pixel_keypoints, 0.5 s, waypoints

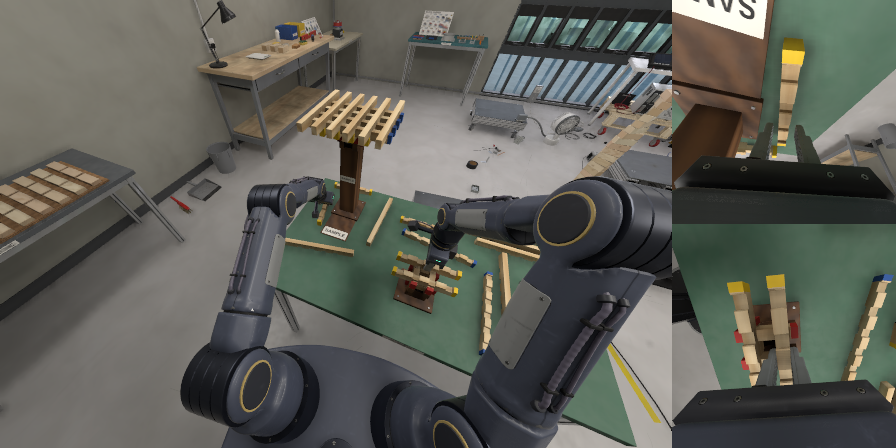R 295 129 714, 0 65 76, 40 -70 60, 17. L -54 -98 1030, 12 16 98, -97 -17 15, 30. Base. Camera 771, 0 -65 -76

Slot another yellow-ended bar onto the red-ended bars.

R603530517589566522590559508 L483463519482472517493473518 B500500500
